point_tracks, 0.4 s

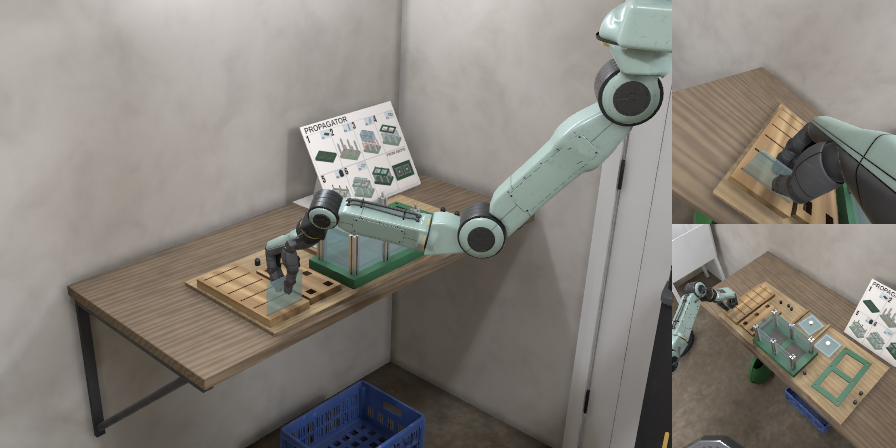R -124 146 1994, 0 91 41, -71 -29 64, 0, tips 20 45 149, 31 64 150, 8 64 150, -13 49 80. Base. Camera 1913, 0 -91 -41
0: (282.3, 238.7, 1.944)
1: (286.3, 285.3, 1.987)
2: (280.6, 282.4, 2.000)
3: (0.020, 0.045, 0.149)
4: (0.031, 0.064, 0.150)
5: (0.008, 0.064, 0.150)
6: (-0.013, 0.049, 0.080)
base: (0.000, 0.000, 0.000)

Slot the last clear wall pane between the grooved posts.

0: (282.1, 233.6, 1.939)
1: (286.1, 280.5, 1.981)
2: (280.5, 277.6, 1.995)
3: (0.021, 0.059, 0.143)
4: (0.029, 0.057, 0.148)
5: (0.007, 0.058, 0.146)
6: (-0.013, 0.049, 0.076)
